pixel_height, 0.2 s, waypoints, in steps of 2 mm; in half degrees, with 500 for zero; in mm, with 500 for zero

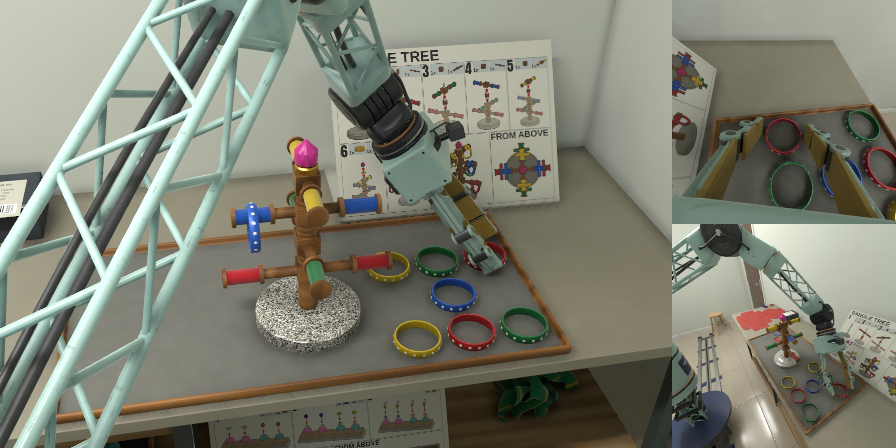R 257 802 1096, 61 79 -4, -7 0 -100, 82. Camera 1642, 1 57 82, 100 -1 0

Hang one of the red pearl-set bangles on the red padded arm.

R484243419500500500479
